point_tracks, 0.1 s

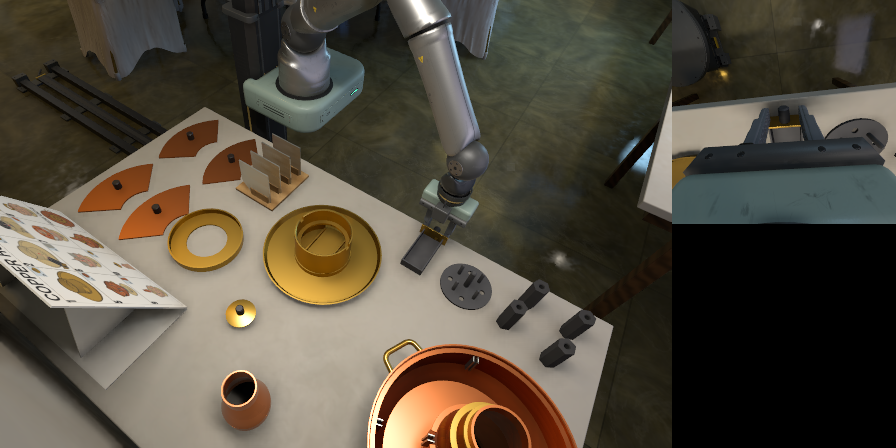R 239 12 932, -6 60 80, 81 50 -32, 41. Base. Camera 1456, 6 -61 -79
0: (450.6, 194.8, 0.837)
1: (424.5, 221.9, 0.942)
2: (447.5, 234.8, 0.923)
base: (0.000, 0.000, 0.000)

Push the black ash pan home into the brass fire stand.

0: (449.6, 197.2, 0.844)
1: (424.7, 224.4, 0.949)
2: (445.6, 236.1, 0.931)
